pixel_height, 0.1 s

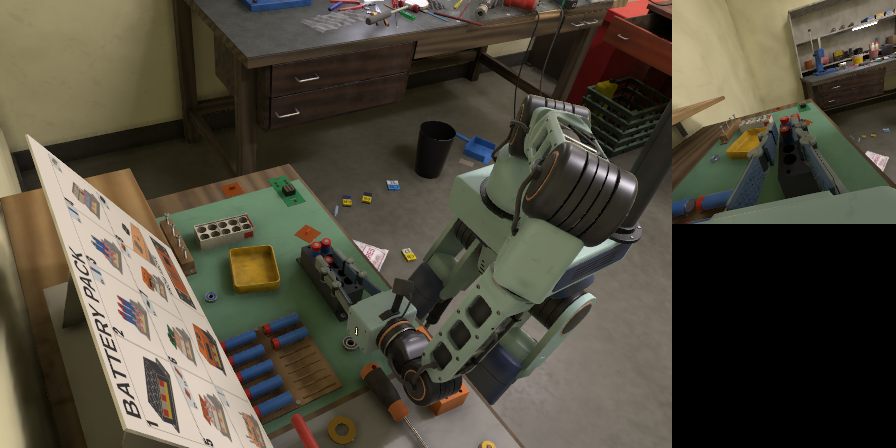R 70 715 683, -52 9 85, 86 0 52, 24. Base. Camera 795, 7 67 74, 99 -11 0

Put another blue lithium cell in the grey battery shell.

R332259090500500499500 B500500500
